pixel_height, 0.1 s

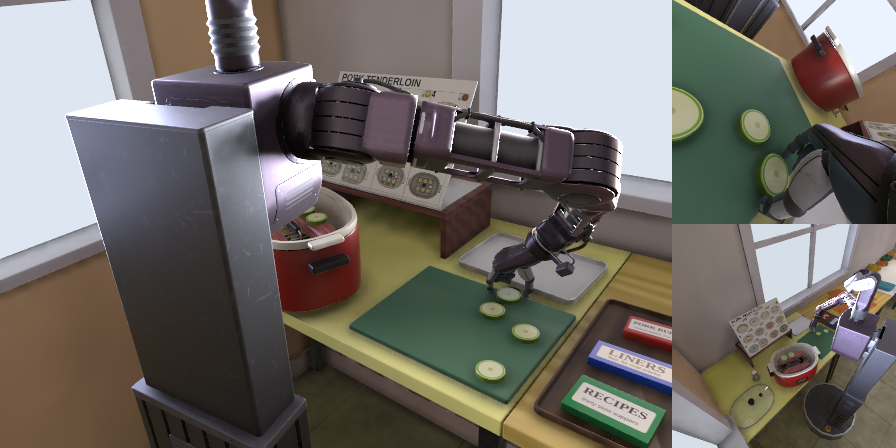R 299 600 897, 6 98 20, -94 -1 33, 35, tips 13 7 105, 13 72 106, 5 36 62, -8 34 55, -18 33 50. Base. Camera 628, -3 43 90, 100 8 0

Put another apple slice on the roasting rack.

R508292024500500500499t500499500i500501500m500500499r499500500l500500500 B500500500
